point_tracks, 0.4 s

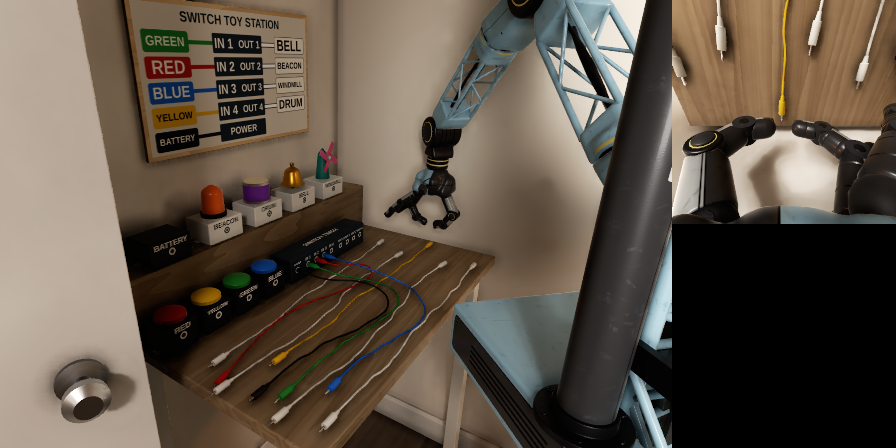R 277 3 1282, -2 91 41, -81 -26 53, 18, tips 0 -22 158, 30 125 157, 0 19 160, -30 121 160. Base. Camera 528, 0 -94 -35
0: (433.4, 185.6, 1.232)
1: (434.7, 225.6, 1.271)
2: (422.8, 222.2, 1.292)
3: (0.000, -0.022, 0.158)
4: (0.030, 0.125, 0.157)
5: (0.000, 0.019, 0.160)
6: (-0.030, 0.121, 0.160)
base: (0.000, 0.000, 0.000)

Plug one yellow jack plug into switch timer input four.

0: (432.1, 199.9, 1.248)
1: (433.5, 239.0, 1.288)
2: (421.6, 235.4, 1.308)
3: (0.000, -0.023, 0.158)
4: (0.030, 0.124, 0.157)
5: (0.000, 0.020, 0.160)
6: (-0.030, 0.126, 0.156)
